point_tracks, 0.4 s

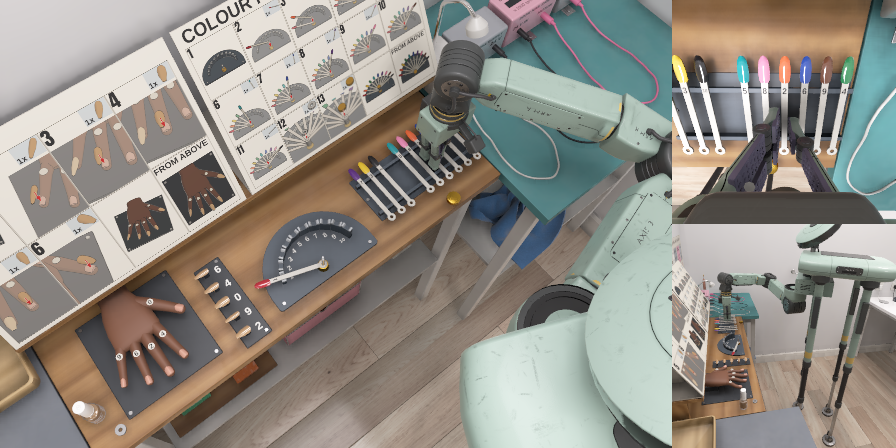R 185 -132 1171, -1 41 91, 79 -56 26, 10. Base. Camera 1048, 1 -41 -91
0: (444.4, 116.8, 1.061)
1: (427.5, 157.0, 1.167)
2: (439.7, 148.5, 1.175)
base: (0.000, 0.000, 0.000)

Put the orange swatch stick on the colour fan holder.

0: (444.0, 118.3, 1.066)
1: (427.1, 158.2, 1.172)
2: (439.2, 149.7, 1.180)
